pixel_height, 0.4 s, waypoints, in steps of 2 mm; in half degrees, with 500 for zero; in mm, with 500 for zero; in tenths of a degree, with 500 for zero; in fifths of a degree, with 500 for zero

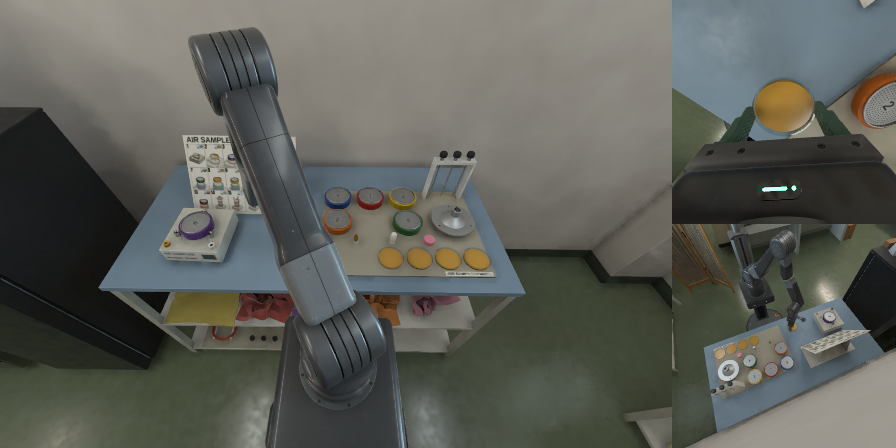R -151 717 567, 0 100 0, 67 0 74, 86. Base. Head 1 49. Camera 1571, 0 76 65, 100 0 0

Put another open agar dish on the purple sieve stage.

R248224440501496501495 B500500500 E499500
